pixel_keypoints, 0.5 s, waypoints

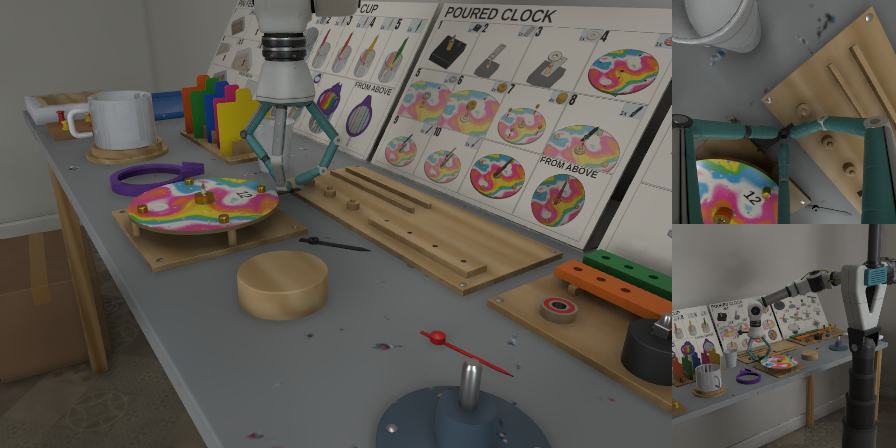R -70 -38 821, 0 92 39, 81 23 -54, 19, tips 0 -16 168, 14 8 167, -14 8 168. Camera 284, 0 -92 -39

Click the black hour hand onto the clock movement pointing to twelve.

R450352505441465506464474504t500500500i500501500m500500500
